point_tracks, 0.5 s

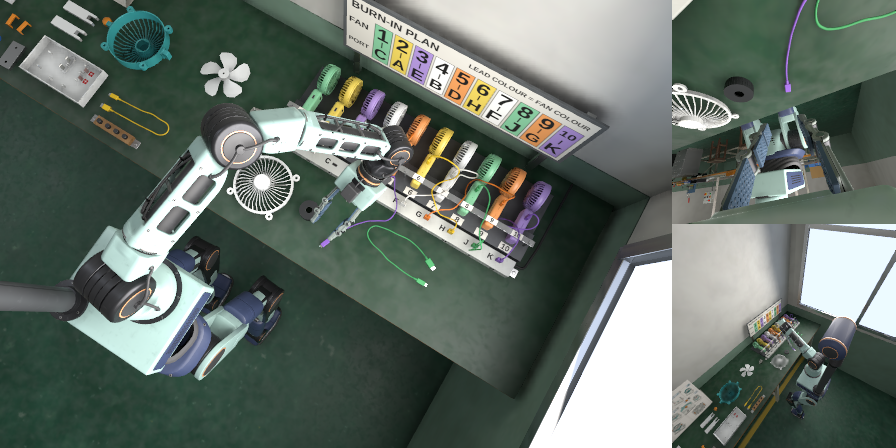R -23 0 1145, -52 59 62, 69 72 -10, 49. Base. Camera 1232, -1 -20 -98
0: (351.9, 192.9, 1.071)
1: (316.2, 213.1, 1.149)
2: (335.2, 233.0, 1.142)
base: (0.000, 0.000, 0.000)

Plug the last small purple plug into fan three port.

0: (351.9, 194.7, 1.128)
1: (315.0, 219.2, 1.186)
2: (334.1, 237.6, 1.175)
